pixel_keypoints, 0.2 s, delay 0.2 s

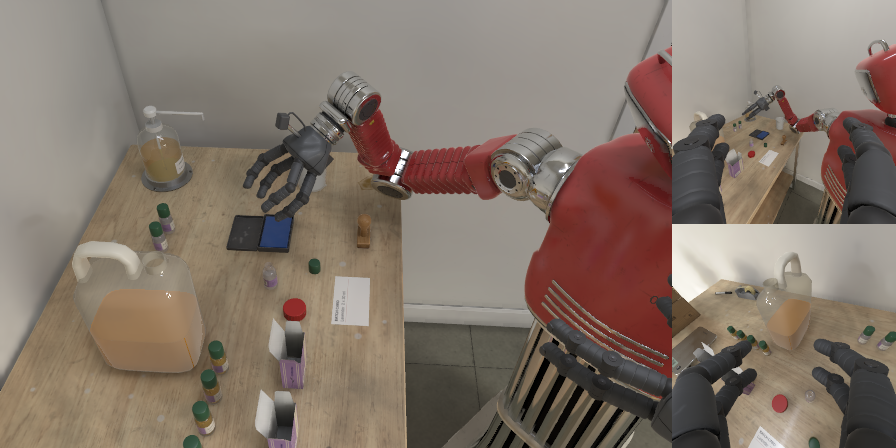R -126 -47 1030, -67 74 8, -47 -50 73, 69, tips 18 -43 147, 18 41 147, -18 41 147, -18 -41 147. L 284 96 582, -38 -60 71, 93 -28 26, 126, tips 18 74 147, 18 -74 147, -18 -74 147, -18 74 147. Camera 967, 0 -71 -70

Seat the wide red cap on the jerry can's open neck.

R475436513444529541435492540t500503500i500499500m500499500r500501500 L869787500
